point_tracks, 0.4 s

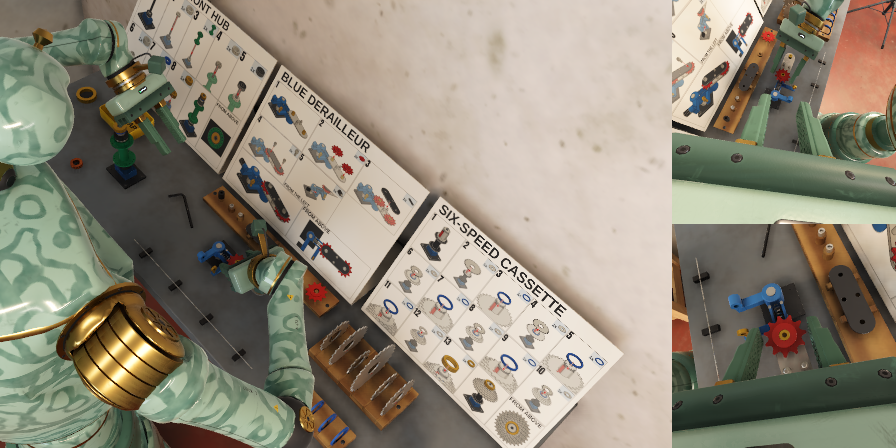R -196 76 1476, -50 -9 86, 81 -41 42, 50. L -302 -149 1351, 50 79 35, -58 61 -54, 30. Base. Camera 1314, 14 -58 -80
0: (261.6, 269.7, 1.373)
1: (221.7, 268.8, 1.462)
2: (252.0, 253.7, 1.491)
10: (131.3, 85.3, 1.308)
11: (160.7, 149.0, 1.337)
12: (179.8, 134.0, 1.364)
base: (0.000, 0.000, 0.000)

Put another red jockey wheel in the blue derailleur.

0: (271.5, 264.9, 1.351)
1: (229.9, 265.5, 1.440)
2: (263.1, 249.5, 1.471)
